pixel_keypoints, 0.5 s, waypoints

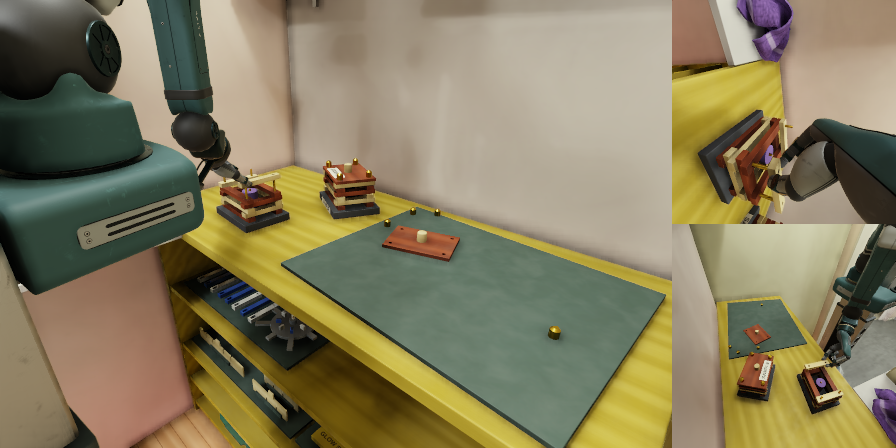R -217 -101 933, 56 43 71, -65 -31 69, 6, tips 15 33 124, 15 63 126, 7 44 63. Base. Camera 424, -1 -91 -42

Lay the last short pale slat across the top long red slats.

R367397503410439505406437500t501509497i501492497m500500500 B500500500
